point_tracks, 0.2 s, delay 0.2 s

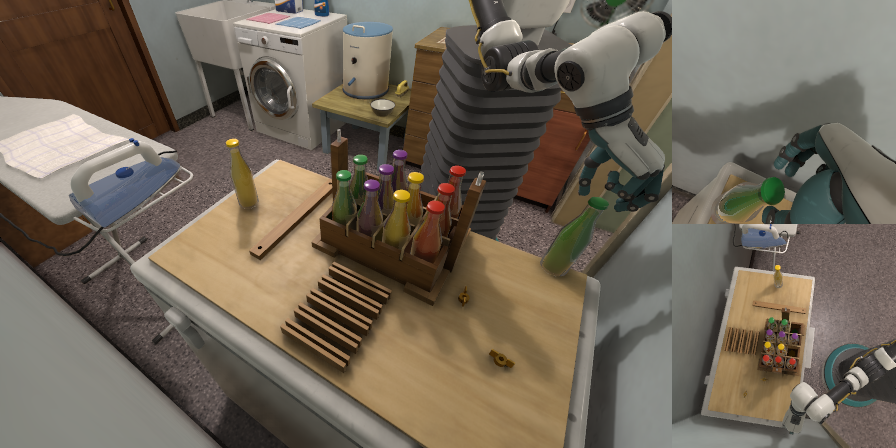R 456 -49 555, 3 71 70, 76 44 -47, 39, tips 15 20 124, 24 74 126, 7 74 126, -10 40 66, -21 39 60. Base. Camera 1425, -3 -71 -70
0: (648.9, 129.7, 0.471)
1: (583.6, 187.3, 0.569)
2: (623.8, 201.1, 0.541)
3: (0.015, 0.020, 0.124)
4: (0.024, 0.074, 0.126)
5: (0.007, 0.074, 0.126)
6: (-0.010, 0.040, 0.066)
7: (-0.021, 0.039, 0.060)
base: (0.000, 0.000, 0.000)

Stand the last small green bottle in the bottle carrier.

0: (640.7, 140.3, 0.484)
1: (582.2, 196.7, 0.578)
2: (613.2, 207.5, 0.556)
3: (0.015, 0.025, 0.124)
4: (0.024, 0.066, 0.126)
5: (0.007, 0.068, 0.126)
